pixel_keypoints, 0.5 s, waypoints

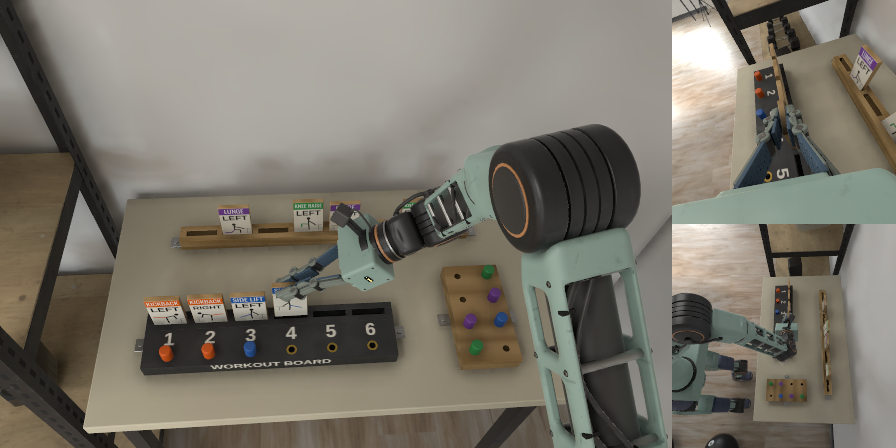R -77 104 931, -80 40 44, -7 -80 60, 9. Base. Camera 1757, 3 -60 -80

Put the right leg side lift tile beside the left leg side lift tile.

R510565524453612525453596519 B500500500
